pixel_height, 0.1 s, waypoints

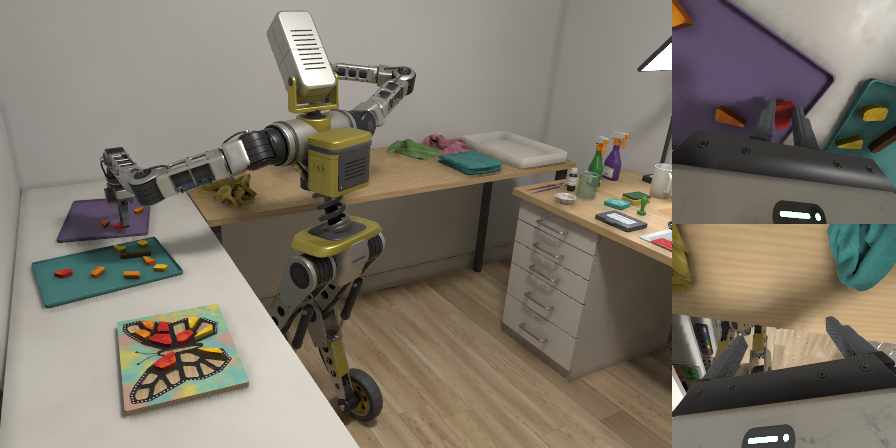R -41 493 2091, 0 100 0, 68 0 74, 110. L -668 708 1663, 0 100 0, 55 0 -84, 24. Base. Camera 750, 1 39 92, 100 -1 0

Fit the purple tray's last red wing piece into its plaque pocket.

R322125257 L125218070500489500495 B500500500
